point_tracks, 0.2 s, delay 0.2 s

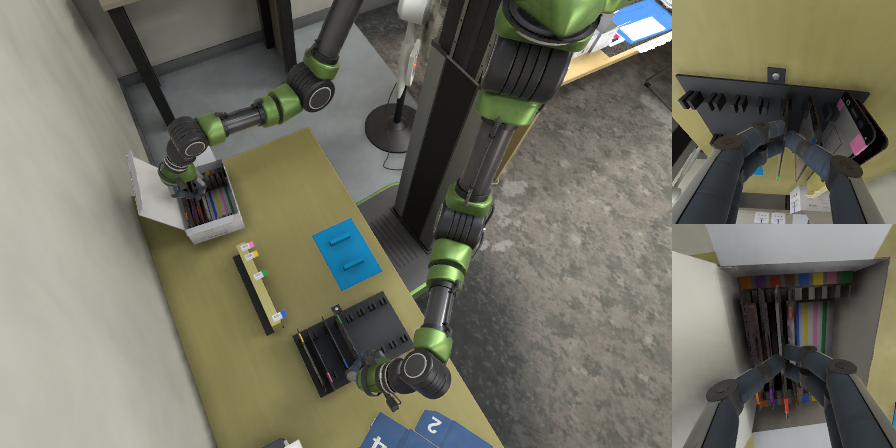R -399 -84 1241, 7 42 90, 92 -38 11, 0, tips 0 -8 144, 12 7 146, -12 6 146. L 61 327 1048, -21 6 98, -89 40 -22, 0, tips 0 8 144, 12 -6 146, -12 -6 146. Base. Camera 1963, 0 -46 -89
0: (175.8, 170.4, 1.132)
1: (189.3, 194.3, 1.240)
2: (196.1, 191.7, 1.242)
3: (0.000, -0.008, 0.144)
4: (0.012, 0.007, 0.146)
5: (-0.012, 0.006, 0.146)
10: (376.3, 375.4, 0.931)
11: (357.2, 363.2, 1.046)
12: (364.6, 359.2, 1.051)
13: (0.000, 0.008, 0.144)
14: (0.012, -0.006, 0.146)
15: (-0.012, -0.006, 0.146)
base: (0.000, 0.000, 0.000)

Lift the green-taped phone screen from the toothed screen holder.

0: (175.5, 169.8, 1.130)
1: (188.7, 194.0, 1.238)
2: (196.1, 191.1, 1.240)
3: (0.000, -0.011, 0.145)
4: (0.012, 0.010, 0.146)
5: (-0.012, 0.009, 0.146)
10: (378.1, 372.2, 0.897)
11: (358.3, 359.8, 1.012)
12: (366.0, 355.8, 1.016)
13: (0.000, -0.011, 0.133)
14: (0.012, 0.011, 0.138)
15: (-0.012, 0.009, 0.138)
